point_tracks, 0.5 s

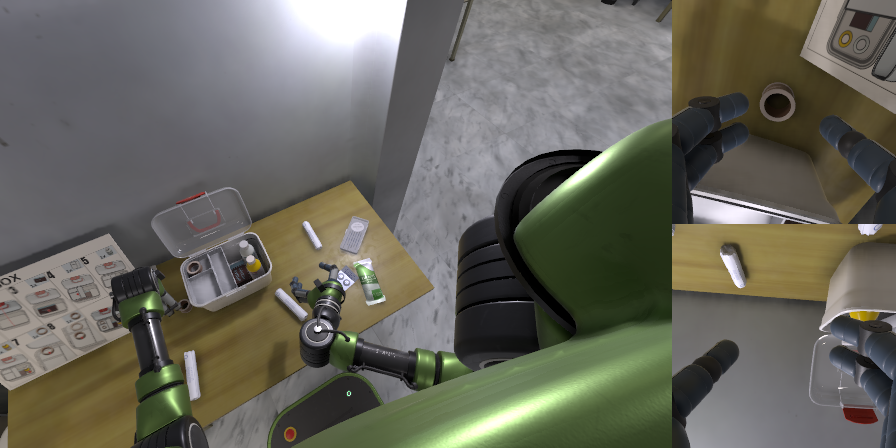R -69 139 833, -40 -29 87, -81 55 -19, 63, tips 0 -41 146, 12 40 147, -12 40 147. L -483 217 878, 0 55 84, -70 -59 39, 49, tips 0 34 146, 12 -32 147, -12 -32 147. Base. Camera 946, 0 -54 -84
0: (325.9, 295.8, 0.728)
1: (322.2, 265.2, 0.841)
2: (296.8, 283.1, 0.825)
3: (0.000, -0.041, 0.146)
4: (0.012, 0.040, 0.147)
5: (-0.012, 0.040, 0.147)
10: (144.9, 282.6, 0.778)
11: (160.8, 290.5, 0.891)
12: (172.6, 307.1, 0.865)
13: (0.000, 0.034, 0.146)
14: (0.012, -0.032, 0.147)
15: (-0.012, -0.032, 0.147)
base: (0.000, 0.000, 0.000)

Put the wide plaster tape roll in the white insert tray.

0: (325.9, 295.8, 0.728)
1: (322.2, 265.1, 0.841)
2: (296.7, 283.1, 0.825)
3: (0.000, -0.040, 0.146)
10: (161.7, 287.8, 0.827)
11: (174.5, 294.3, 0.942)
12: (186.4, 311.0, 0.914)
13: (0.000, 0.035, 0.145)
14: (0.012, -0.034, 0.147)
15: (-0.012, -0.034, 0.146)
